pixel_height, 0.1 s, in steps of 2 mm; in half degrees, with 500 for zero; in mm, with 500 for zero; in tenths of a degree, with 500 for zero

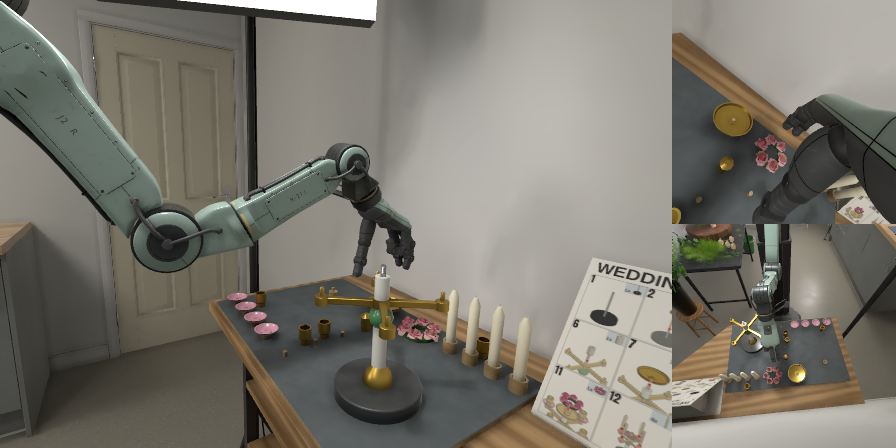R 110 230 769, 0 100 -1, 82 1 57, 115, tips 19 -13 148, 31 125 149, 8 126 150, -13 48 80. Base. Camera 1277, 0 18 98, 100 -3 0

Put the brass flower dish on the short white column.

R382268515501503499499t500500500i500500500m500499500r500500500 B500500500
